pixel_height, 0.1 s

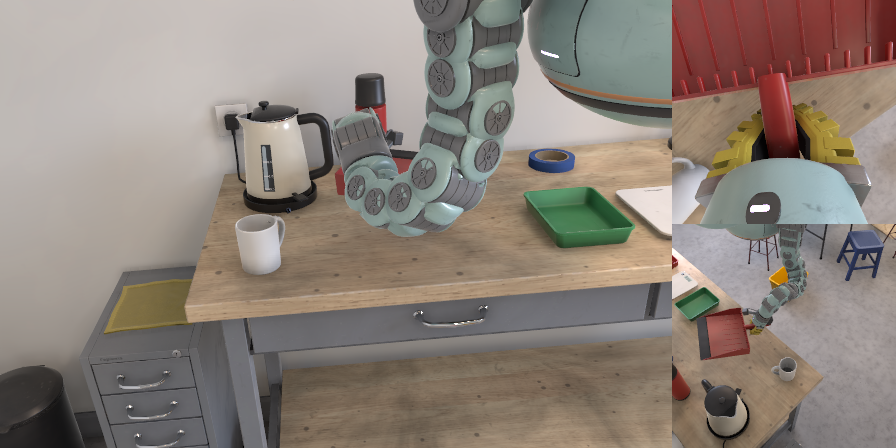R 61 482 1037, 22 88 41, 89 -1 -46, 0. Camera 593, -3 44 90, 100 7 0

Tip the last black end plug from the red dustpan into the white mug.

R381207112499481500500
